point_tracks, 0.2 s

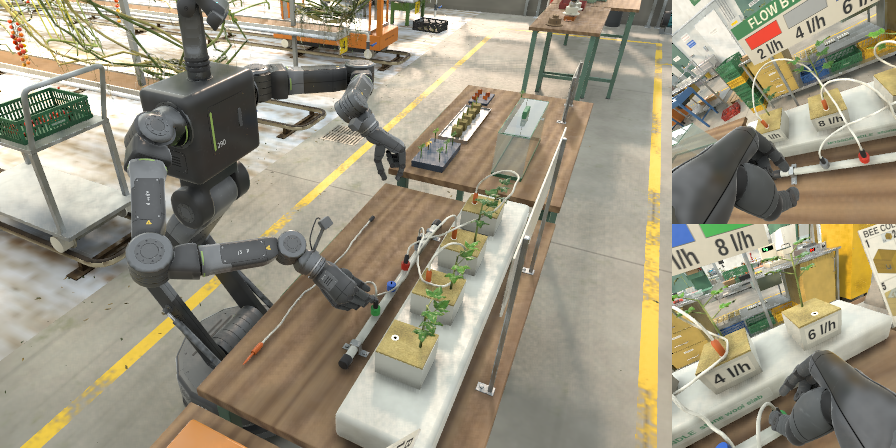R 80 166 1213, 71 33 62, 39 54 -74, 11, tips 15 28 124, 15 66 125, 6 44 74, -10 40 66, -22 39 60. L 155 -135 1418, 6 91 42, -99 0 16, 11, tips 15 -28 125, 15 -65 126, 6 -44 74, -10 -41 66, -21 -39 60. Base. Camera 917, -1 -83 -56
0: (332.4, 278.8, 1.140)
1: (365.4, 288.0, 1.225)
2: (371.1, 296.4, 1.202)
3: (0.015, 0.028, 0.124)
4: (0.015, 0.066, 0.125)
5: (0.006, 0.044, 0.074)
6: (-0.010, 0.040, 0.066)
7: (-0.022, 0.039, 0.060)
10: (389.3, 132.7, 1.368)
11: (384.5, 174.8, 1.420)
12: (395.7, 174.7, 1.415)
13: (0.015, -0.028, 0.125)
14: (0.015, -0.065, 0.126)
15: (0.006, -0.044, 0.074)
16: (-0.010, -0.041, 0.066)
17: (-0.021, -0.039, 0.060)
base: (0.000, 0.000, 0.000)

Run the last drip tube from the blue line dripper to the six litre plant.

0: (328.4, 265.3, 1.111)
1: (360.8, 277.3, 1.198)
2: (366.7, 285.3, 1.175)
4: (0.015, 0.065, 0.125)
5: (0.006, 0.043, 0.074)
10: (379.2, 133.9, 1.401)
11: (375.5, 171.9, 1.471)
12: (386.3, 172.3, 1.464)
13: (0.015, -0.029, 0.124)
14: (0.015, -0.065, 0.125)
